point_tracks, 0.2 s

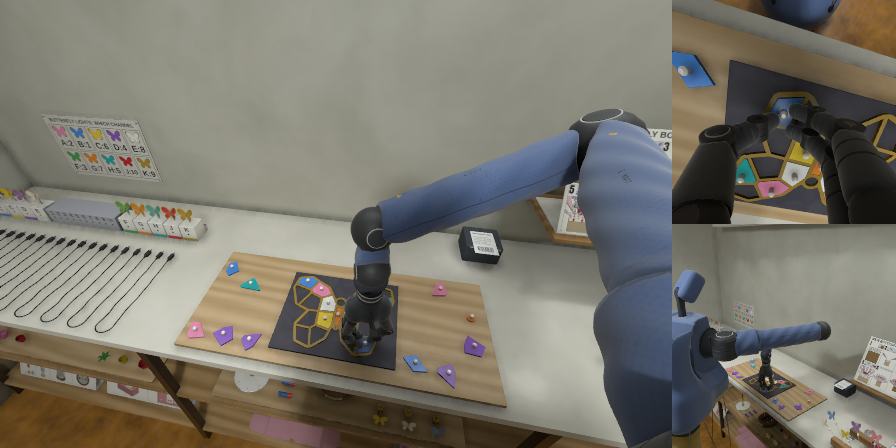R 76 302 808, 0 78 63, -100 1 -1, 9, tips 0 -17 175, 15 15 177, -15 13 178. Head -17 38. Camera 788, 0 -78 -62
0: (366.7, 309.6, 0.733)
1: (369.3, 336.9, 0.808)
2: (358.4, 337.0, 0.808)
3: (0.000, -0.017, 0.175)
4: (0.015, 0.015, 0.177)
5: (-0.015, 0.013, 0.178)
head: (-0.298, 0.668)

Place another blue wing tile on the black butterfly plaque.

0: (367.1, 308.6, 0.731)
1: (370.0, 336.0, 0.806)
2: (358.4, 336.1, 0.806)
3: (0.000, -0.018, 0.176)
4: (0.015, 0.016, 0.178)
